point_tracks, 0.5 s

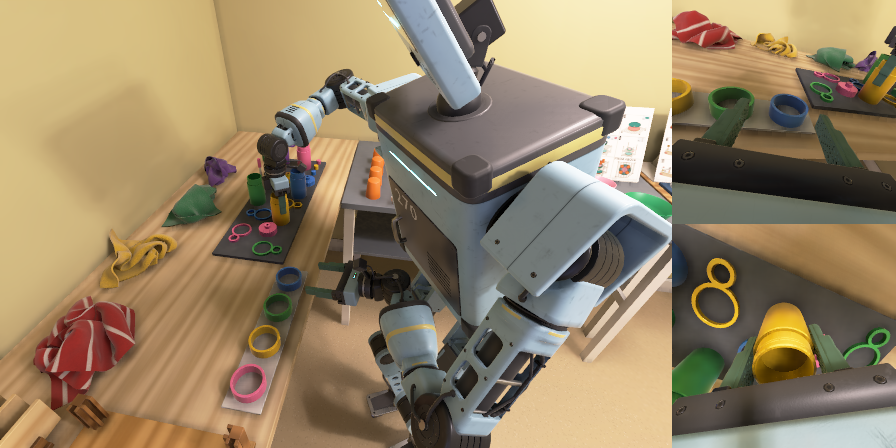R -189 -63 1119, 0 79 61, 43 55 -72, 58. L -50 140 867, -93 -6 35, 32 -58 75, 80. Base. Camera 718, 1 -79 -61
0: (274.9, 172.7, 1.046)
1: (275.4, 198.4, 1.147)
2: (282.5, 210.3, 1.091)
10: (360.3, 282.6, 0.825)
11: (322.7, 264.0, 0.904)
12: (308.7, 290.9, 0.829)
base: (0.000, 0.000, 0.000)

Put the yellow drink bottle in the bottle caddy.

0: (275.8, 164.7, 1.023)
1: (276.6, 192.4, 1.120)
2: (283.0, 202.7, 1.071)
